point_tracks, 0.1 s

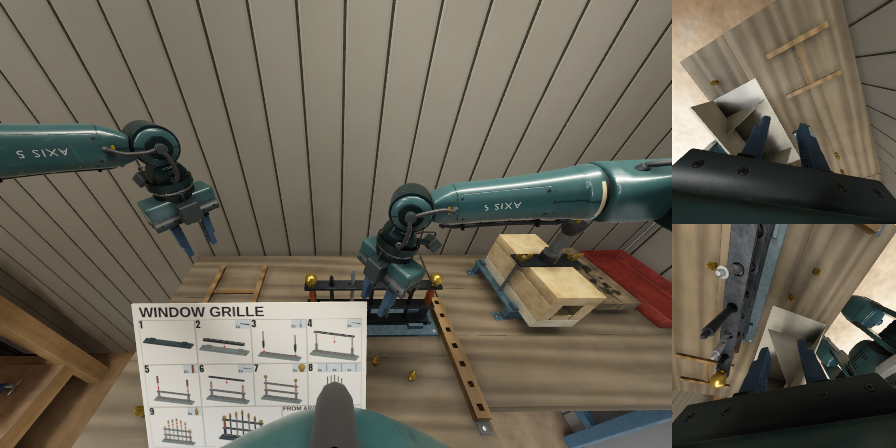R 77 152 443, -18 85 50, 57 50 -65, 38. L -288 42 474, 0 80 60, 62 -47 63, 38. Base. Camera 619, 0 -80 -60
0: (392.2, 252.0, 0.383)
1: (364.3, 289.6, 0.461)
2: (384.4, 310.7, 0.424)
10: (174.9, 192.6, 0.402)
11: (212.3, 235.7, 0.492)
12: (184.9, 250.0, 0.456)
base: (0.000, 0.000, 0.000)

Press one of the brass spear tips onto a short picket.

0: (399.5, 275.9, 0.405)
1: (369.5, 309.3, 0.479)
2: (389.3, 331.2, 0.441)
10: (174.9, 192.6, 0.403)
11: (212.3, 235.7, 0.493)
12: (184.8, 250.0, 0.456)
